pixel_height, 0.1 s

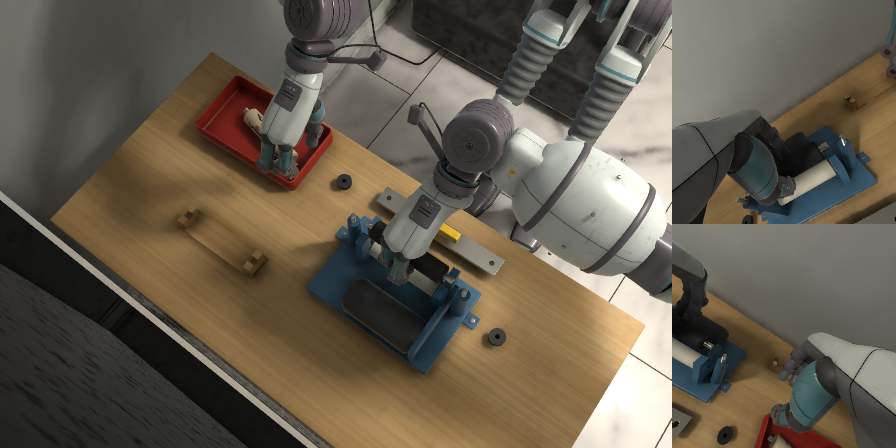R -125 970 535, 0 100 0, -61 -1 -79, 41, tips 21 27 153, 30 89 155, 6 89 154. L 50 1000 369, 0 100 0, 61 0 79, 29, tips 21 -33 153, 30 -82 155, 5 -82 155. Base. Camera 1142, -6 92 38, 100 7 0

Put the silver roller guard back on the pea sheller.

R299152172500500500499t500500500m500501500 L407250141500500500485t500485496i500508498m500506498 B500500500
